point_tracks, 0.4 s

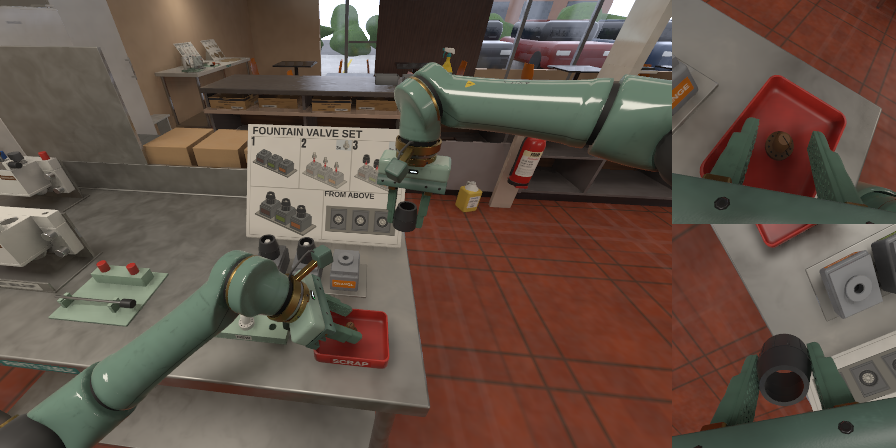R 131 -12 521, 1 80 60, -94 -19 27, 42. L 22 175 487, 70 46 55, 26 56 -79, 46. Base. Head -7 36. Camera 485, 0 -80 -59
0: (414.5, 156.8, 0.449)
1: (421.3, 219.8, 0.512)
2: (387.9, 213.9, 0.529)
10: (294.8, 301.2, 0.421)
11: (353.4, 338.4, 0.461)
12: (342.4, 306.9, 0.513)
base: (0.000, 0.000, 0.000)
head: (-0.128, 0.635)

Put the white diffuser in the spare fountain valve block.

0: (414.3, 156.6, 0.449)
1: (418.5, 219.2, 0.513)
2: (390.4, 214.2, 0.528)
10: (252.2, 285.8, 0.388)
11: (320.4, 323.1, 0.434)
12: (307.7, 290.4, 0.488)
